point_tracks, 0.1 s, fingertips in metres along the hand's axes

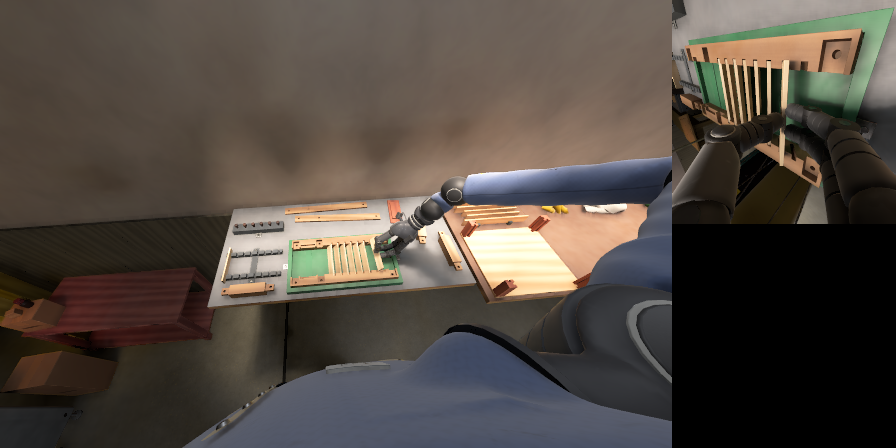R 178 107 906, -57 60 57, 82 32 48, 0, tips 0 -12 176, 15 10 177, -15 11 177. Base. Head -15 50. Camera 836, 0 -63 -77
0: (400.7, 232.4, 0.838)
1: (377.1, 248.7, 0.901)
2: (380.7, 250.0, 0.911)
3 thumb: (0.000, -0.012, 0.176)
4 index: (0.015, 0.010, 0.177)
5 middle: (-0.015, 0.011, 0.177)
base: (0.000, 0.000, 0.000)
head: (-0.264, 0.881)

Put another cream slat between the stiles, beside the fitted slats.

0: (400.4, 233.1, 0.838)
1: (376.8, 249.0, 0.902)
2: (380.3, 250.3, 0.912)
3 thumb: (0.000, 0.011, 0.164)
4 index: (0.015, -0.007, 0.169)
5 middle: (-0.015, -0.005, 0.170)
